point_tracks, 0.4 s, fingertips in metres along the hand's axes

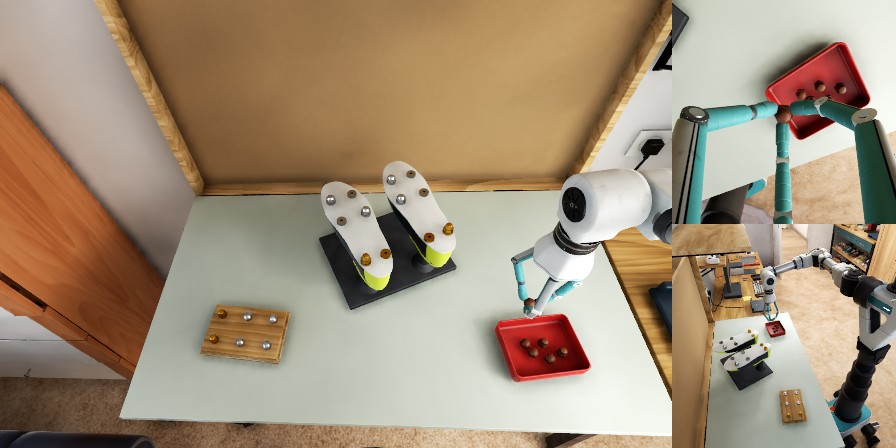R 367 148 749, 7 61 79, 54 64 -55, 14, tips 0 -14 199, 12 7 199, -12 5 199. Camera 852, -7 -61 -79
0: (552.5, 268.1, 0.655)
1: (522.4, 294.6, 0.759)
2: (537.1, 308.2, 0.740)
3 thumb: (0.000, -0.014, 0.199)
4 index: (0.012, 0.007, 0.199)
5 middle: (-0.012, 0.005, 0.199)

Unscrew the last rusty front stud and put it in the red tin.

0: (584.0, 296.6, 0.650)
1: (553.5, 321.8, 0.750)
2: (560.2, 331.4, 0.738)
3 thumb: (0.000, -0.010, 0.198)
4 index: (0.008, 0.003, 0.197)
5 middle: (-0.007, 0.001, 0.197)
